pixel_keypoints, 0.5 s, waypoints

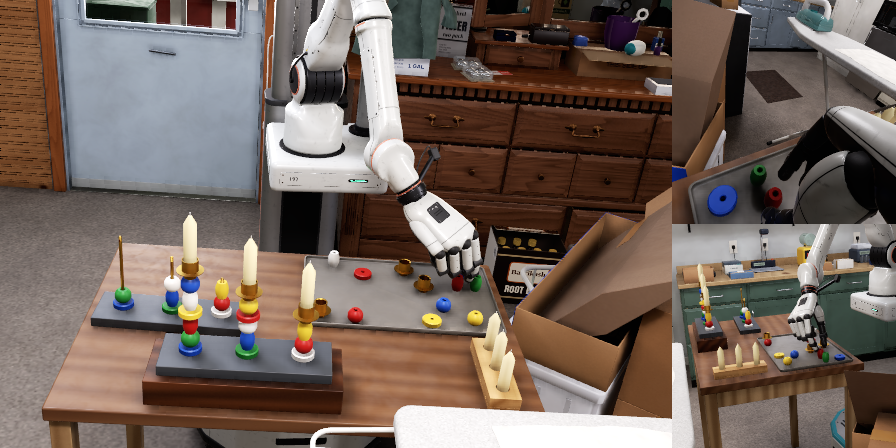R 260 97 1676, 19 75 63, 66 37 -65, 22, tips 21 36 176, 22 97 178, 9 62 105, -14 57 94, -31 55 85. Camera 874, 8 -89 -45

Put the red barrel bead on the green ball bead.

R614519507613576505626586508t500501500i499499500m500500500r500500500l500500500
